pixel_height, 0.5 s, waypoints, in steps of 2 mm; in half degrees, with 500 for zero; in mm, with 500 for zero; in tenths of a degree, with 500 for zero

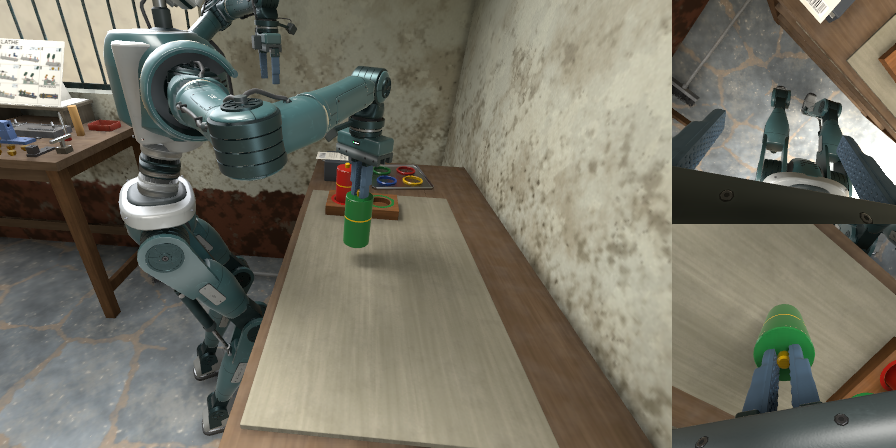R 63 308 666, -1 100 -1, -69 0 72, 12. L -199 161 1156, 0 100 0, 44 0 -90, 110. Base. Camera 1321, 2 51 86, 100 -4 0

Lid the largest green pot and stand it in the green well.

R380158508500500500488 L269076580 B500500500
